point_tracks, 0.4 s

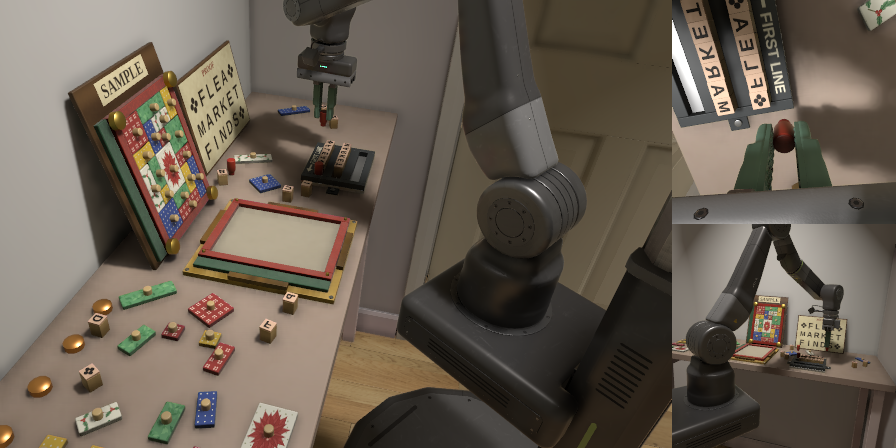R -25 -234 1149, -8 81 58, -96 -23 19, 16. Camera 575, 7 -81 -58
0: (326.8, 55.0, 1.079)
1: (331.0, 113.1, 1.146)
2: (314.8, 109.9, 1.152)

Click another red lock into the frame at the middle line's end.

0: (336.7, 66.4, 1.006)
1: (337.3, 126.9, 1.075)
2: (327.3, 125.2, 1.078)
